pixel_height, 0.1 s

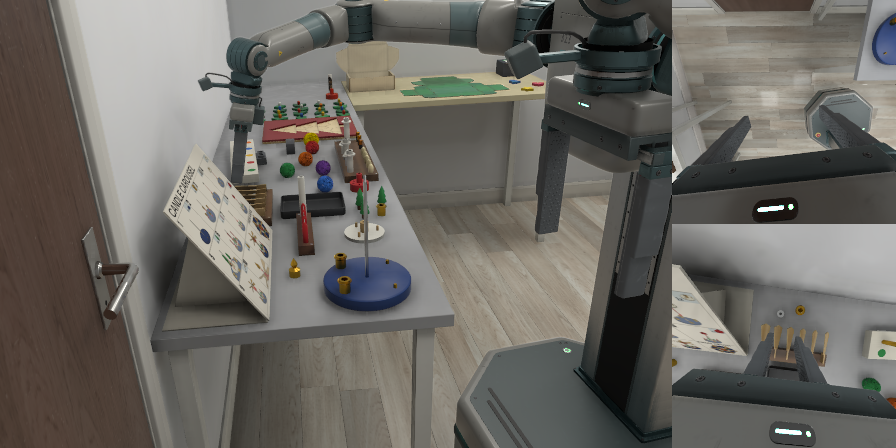R -241 431 1216, -19 98 -2, -8 0 100, 38. L 243 281 518, 0 100 0, -22 0 97, 128. Base. Camera 541, -2 42 91, 100 4 0

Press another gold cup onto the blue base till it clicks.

R219183079500500504500 L583248260 B500500500
